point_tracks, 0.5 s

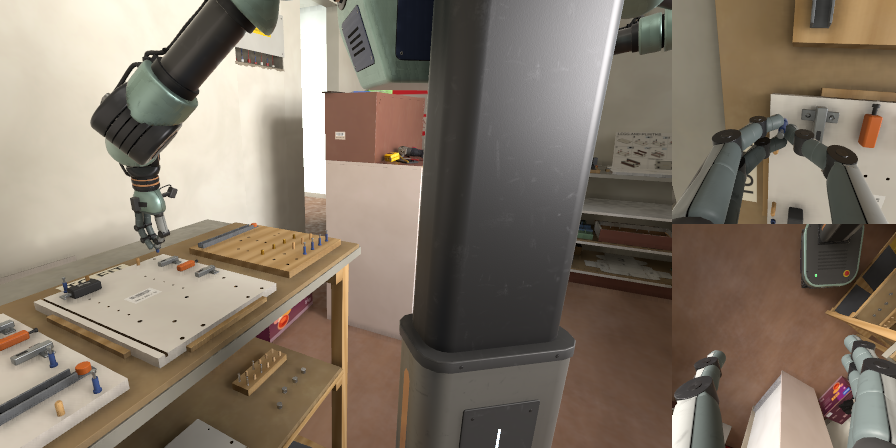R 494 -164 938, 0 96 29, -99 5 -16, 126, tips 0 -75 146, 12 74 147, -12 74 147. L -464 48 934, -6 91 40, 88 24 -41, 0, tips 0 7 145, 12 -8 147, -12 -4 144. Base. Camera 393, 0 -96 -29
0: (534.2, 110.5, 0.903)
1: (552.2, 158.7, 0.949)
2: (501.0, 159.8, 0.926)
3: (0.000, -0.075, 0.146)
4: (0.012, 0.074, 0.147)
5: (-0.012, 0.074, 0.147)
10: (147.4, 197.6, 0.885)
11: (156.7, 242.7, 0.930)
12: (151.5, 240.7, 0.938)
13: (0.000, 0.007, 0.145)
14: (0.012, -0.008, 0.147)
15: (-0.012, -0.004, 0.144)
base: (0.000, 0.000, 0.000)

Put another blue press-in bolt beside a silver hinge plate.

0: (534.4, 110.5, 0.903)
1: (552.3, 158.8, 0.949)
2: (501.1, 159.8, 0.926)
10: (142.0, 199.7, 0.887)
11: (151.4, 244.6, 0.931)
12: (146.2, 242.5, 0.939)
13: (0.000, 0.001, 0.142)
14: (0.012, 0.000, 0.143)
15: (-0.012, -0.002, 0.144)
